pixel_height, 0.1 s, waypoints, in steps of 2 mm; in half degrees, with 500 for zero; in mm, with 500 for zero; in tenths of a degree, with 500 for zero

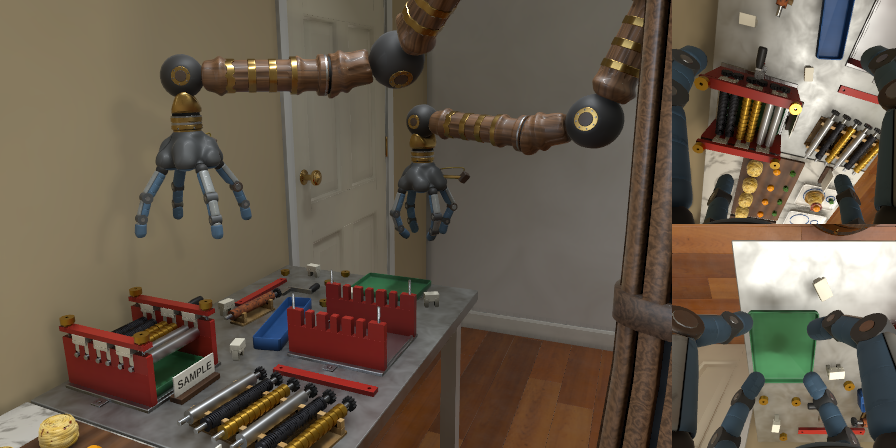R 216 368 1447, 0 100 0, -95 0 -30, 84, tips 0 -57 179, 47 0 179, 0 47 179, -47 0 179. L -291 249 1117, 0 100 0, 83 0 56, 195, tips 0 110 179, 110 0 179, 0 -110 179, -110 0 179. Base. Camera 1309, -1 23 97, 100 3 0

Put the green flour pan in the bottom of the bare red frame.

R422233465500493500485t500509500i491500500m500491500r509500500 L195219530500500500500
